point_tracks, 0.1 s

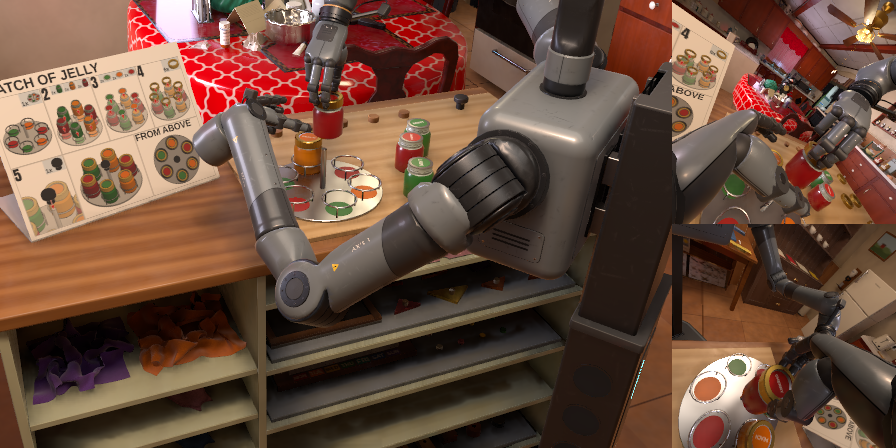R -16 -261 1592, -6 83 56, -37 50 -78, 50, tips 16 15 124, 27 82 125, 6 80 125, -14 43 56. L -87 -209 1546, 83 0 56, 49 49 -72, 95, tips 17 9 123, 29 -102 124, 6 -103 124, -13 -40 67. Base. Camera 870, 4 -84 -54
0: (330.3, 34.7, 1.525)
1: (333.6, 86.0, 1.620)
2: (320.4, 99.1, 1.565)
3: (0.016, 0.015, 0.124)
4: (0.027, 0.082, 0.125)
5: (0.006, 0.080, 0.125)
6: (-0.014, 0.043, 0.056)
10: (234.3, 110.4, 1.480)
11: (303.6, 127.0, 1.505)
12: (277.3, 103.9, 1.588)
13: (0.017, 0.009, 0.123)
14: (0.029, -0.102, 0.124)
15: (0.006, -0.103, 0.124)
16: (-0.013, -0.040, 0.067)
base: (0.000, 0.000, 0.000)

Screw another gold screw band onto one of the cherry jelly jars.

0: (329.7, 34.7, 1.525)
1: (326.3, 86.9, 1.614)
2: (327.6, 98.4, 1.569)
3: (0.020, 0.044, 0.116)
4: (0.026, 0.066, 0.123)
5: (0.006, 0.067, 0.122)
6: (-0.013, 0.043, 0.056)
10: (256.8, 112.1, 1.527)
11: (324.4, 125.3, 1.548)
12: (298.1, 102.6, 1.632)
15: (0.006, -0.102, 0.124)
16: (-0.013, -0.040, 0.066)
